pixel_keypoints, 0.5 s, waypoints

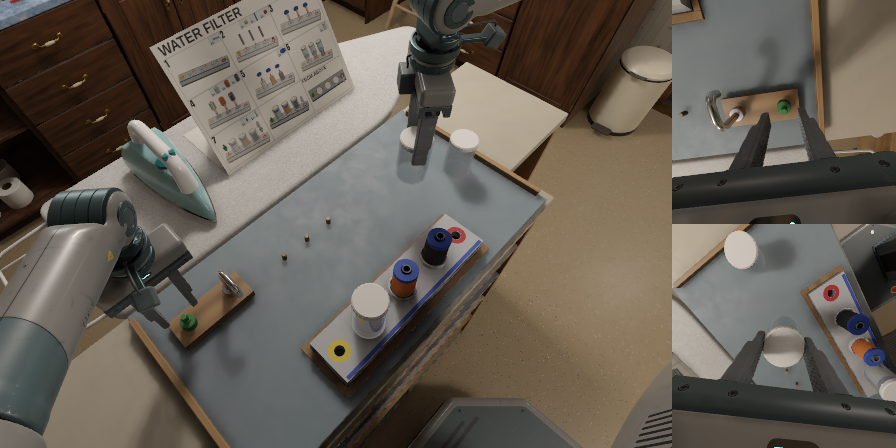R 142 -141 734, 3 55 84, 4 84 -55, 58. L -262 139 681, 3 55 83, -71 60 -37, 43. Base. Camera 738, -3 -55 -83

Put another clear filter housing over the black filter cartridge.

R630368321599430347627480347 L310576500 B500500500
